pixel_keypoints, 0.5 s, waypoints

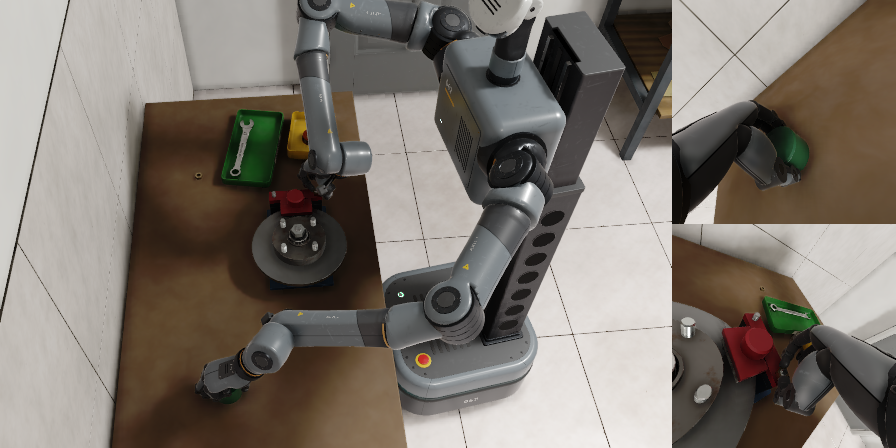R -46 -80 1733, 0 60 80, -67 -60 45, 4, tips 17 31 108, 25 59 110, 6 44 67, -13 40 59. L -230 345 1496, 0 60 80, 100 -7 5, 50, tips 16 -12 123, 27 -79 125, 6 -78 125, -14 -43 57. Base. Camera 1426, 1 -60 -80

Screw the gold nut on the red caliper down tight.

R480401501483454501479447500t503519490i499480487m500501496r500502497 L383704500404741500378744500t507451483i498527494m500525492r500500500 B500500501
